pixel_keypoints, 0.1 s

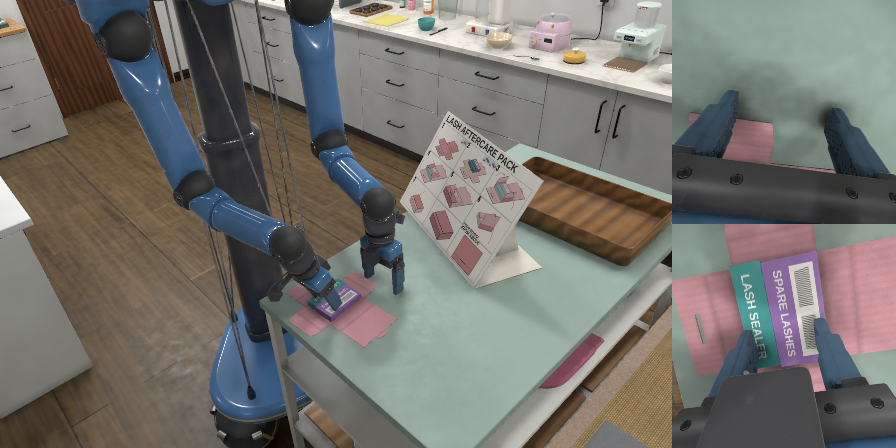R -23 172 1252, 33 59 74, 71 36 -61, 57. L 117 138 1316, 10 82 56, 70 34 -63, 84. Base. Camera 897, -8 -81 -58

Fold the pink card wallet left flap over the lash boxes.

R470571503479601501500621505 L542523496563595494529567498 B500500500
